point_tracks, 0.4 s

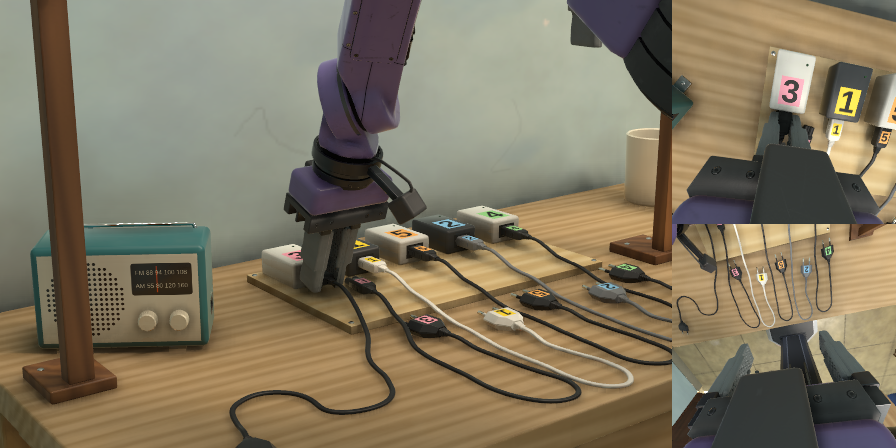R 256 -171 978, 1 96 27, 83 -16 53, 94. L -14 52 1173, -17 84 51, 82 -16 54, 17. Camera 393, -1 -96 -27
0: (637.3, -116.4, 0.945)
1: (581.7, 31.5, 0.947)
2: (672.5, 23.1, 1.008)
10: (342.0, 173.7, 1.111)
11: (336.1, 269.4, 1.183)
12: (306.9, 275.9, 1.163)

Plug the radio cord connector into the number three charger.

0: (633.3, -114.5, 0.949)
1: (578.3, 32.9, 0.951)
2: (669.0, 24.3, 1.012)
10: (340.9, 174.5, 1.113)
11: (327.5, 270.1, 1.182)
12: (311.7, 273.7, 1.171)
